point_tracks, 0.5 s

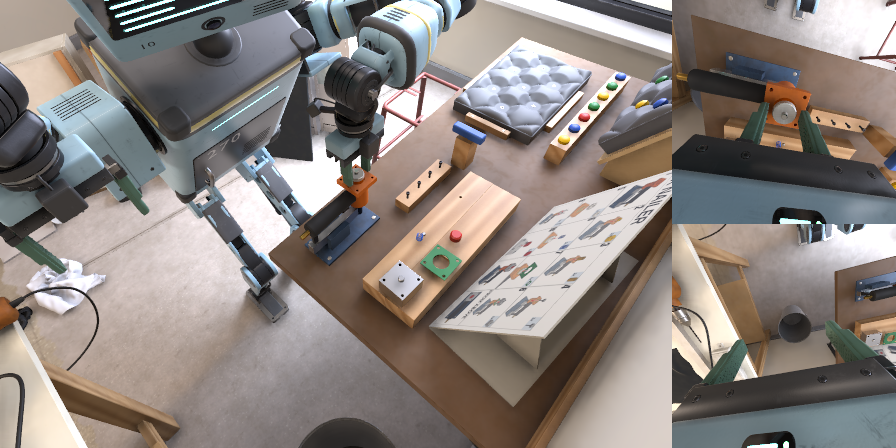R -308 12 519, 8 57 81, 70 -62 36, 110. L 43 -105 814, 7 57 82, 69 -62 37, 42. Base. Camera 768, -8 -57 -82
0: (33.7, 168.8, 0.422)
1: (50.4, 264.8, 0.496)
2: (141.7, 201.9, 0.543)
10: (353.9, 126.0, 0.716)
11: (366.2, 162.7, 0.826)
12: (345.5, 180.2, 0.803)
base: (0.000, 0.000, 0.000)

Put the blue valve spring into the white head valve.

10: (359.2, 115.3, 0.686)
11: (369.0, 156.8, 0.793)
12: (352.4, 170.8, 0.775)
